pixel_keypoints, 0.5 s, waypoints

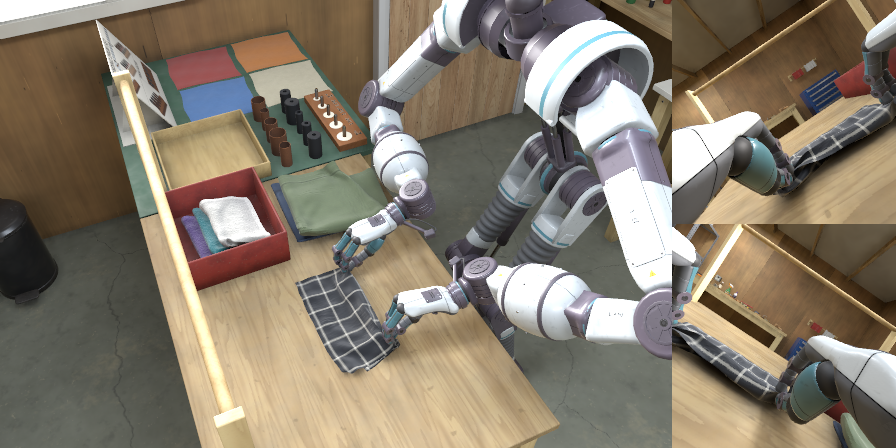R 31 108 1565, -46 78 43, -77 -11 -63, 0, tips 23 51 151, 31 69 154, 6 67 152. L 128 255 1408, -50 73 47, 80 18 57, 0, tips 21 -49 153, 30 -60 154, 5 -60 154. Base. Camera 1221, -4 -71 -71

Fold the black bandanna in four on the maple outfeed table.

R533507500t501518493i499485494m500496498 L592597502558647490553644488t504472489i499517492m501509496 B500500500
